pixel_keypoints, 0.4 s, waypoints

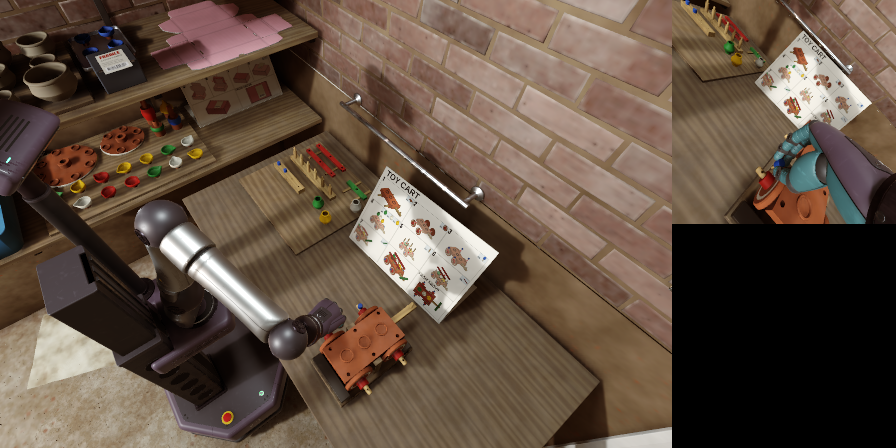R -30 258 917, 4 56 83, 60 -67 43, 5, tips 15 37 124, 24 58 125, 7 57 125, -10 43 56, -22 42 51. Base. Camera 1865, -1 -59 -81

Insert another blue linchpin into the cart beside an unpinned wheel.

R484624512486653512490645509t501511496i498494498m499495498r500499500l500500500 B500499500
